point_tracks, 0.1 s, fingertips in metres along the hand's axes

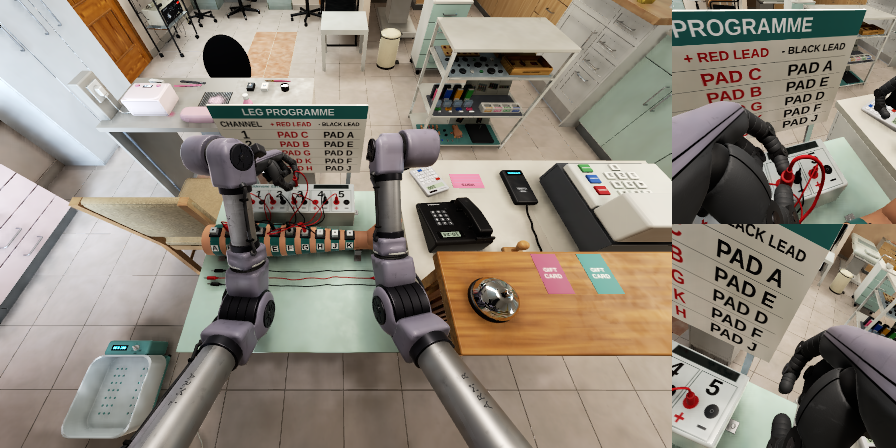R 112 -136 666, -21 53 82, 5 -83 55, 9, tips 16 29 108, 22 63 109, 5 43 74, -11 40 66, -27 38 59. L -107 -109 597, 58 53 61, -5 78 -63, 1, tips 15 -35 108, 22 -56 110, 5 -46 62, -12 -43 56, -28 -40 51. Base. Head 0 60. Camera 1579, 0 -50 -87
0: (389.0, 143.9, 0.567)
1: (372.8, 180.6, 0.658)
2: (372.4, 173.6, 0.674)
3 thumb: (0.016, 0.029, 0.108)
4 index: (0.022, 0.063, 0.109)
5 middle: (0.005, 0.043, 0.074)
6 ring: (-0.011, 0.040, 0.066)
7 little: (-0.027, 0.038, 0.059)
10: (259.4, 148.8, 0.523)
11: (294.3, 184.5, 0.590)
12: (295.5, 179.4, 0.603)
13 thumb: (0.015, -0.035, 0.108)
14 index: (0.022, -0.056, 0.110)
15 middle: (0.005, -0.046, 0.062)
16 ring: (-0.012, -0.043, 0.056)
17 little: (-0.028, -0.040, 0.051)
base: (0.000, 0.000, 0.000)
head: (0.001, 1.048)

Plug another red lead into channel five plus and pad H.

0: (388.5, 144.1, 0.567)
1: (372.4, 180.8, 0.658)
2: (371.9, 173.8, 0.674)
3 thumb: (0.016, 0.030, 0.108)
10: (258.9, 148.7, 0.523)
11: (293.9, 184.4, 0.590)
12: (295.1, 179.4, 0.603)
13 thumb: (0.017, -0.044, 0.104)
14 index: (0.021, -0.046, 0.104)
base: (-0.004, -0.020, 0.000)
head: (0.005, 1.048)
